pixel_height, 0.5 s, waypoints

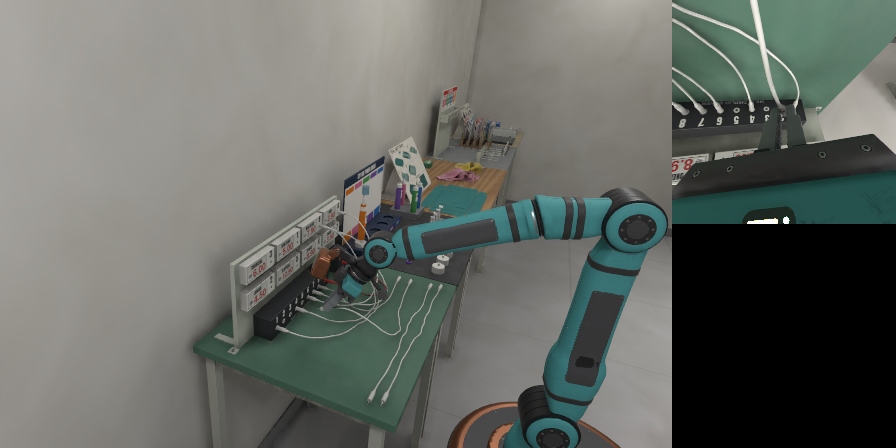R 10 682 1026, -58 81 5, -9 0 -100, 9. Base. Camera 795, 2 39 92, 100 -5 0

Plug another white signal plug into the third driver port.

R310310064505534518491 B500500500
